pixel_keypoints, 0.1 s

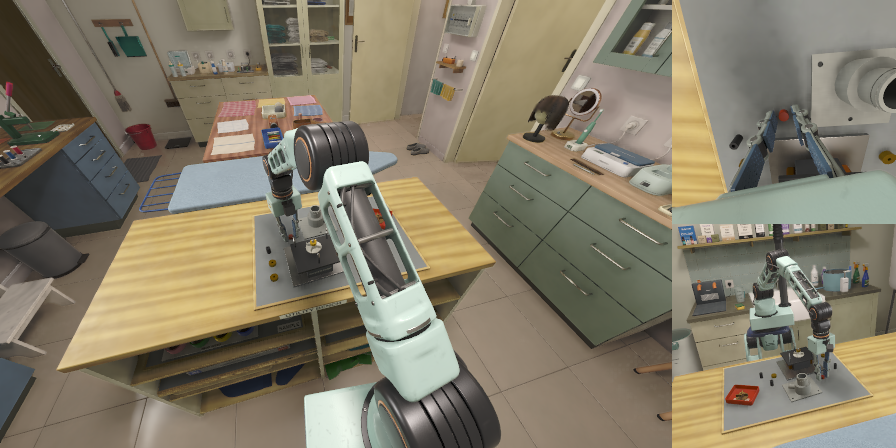R -166 36 855, 0 72 69, 86 -35 38, 28. Base. Camera 649, 0 -72 -69

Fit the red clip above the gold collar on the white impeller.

R449476499450515503458511495
